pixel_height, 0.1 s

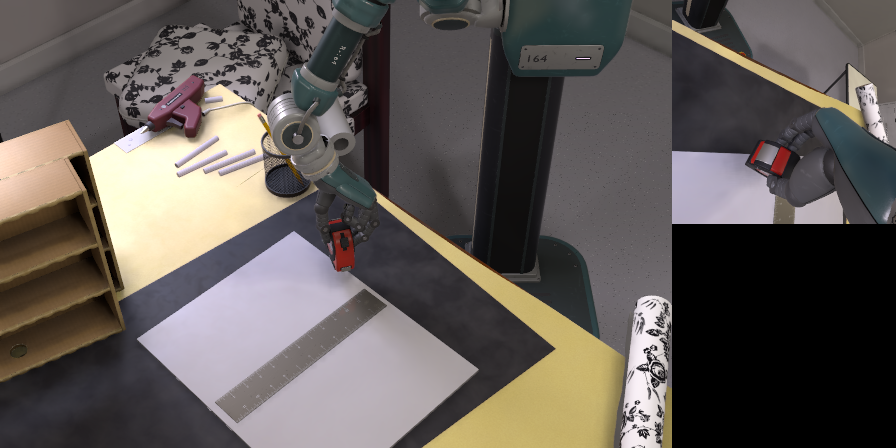R -26 1124 1096, -16 95 -28, 94 23 23, 28, tips 15 25 124, 24 70 125, 6 66 125, -10 42 56, -22 42 51. Camera 1209, -2 71 71, 100 3 0

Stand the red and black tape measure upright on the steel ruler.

R334247086499519500485t502522494i498489498m500489495r499500501l500500500
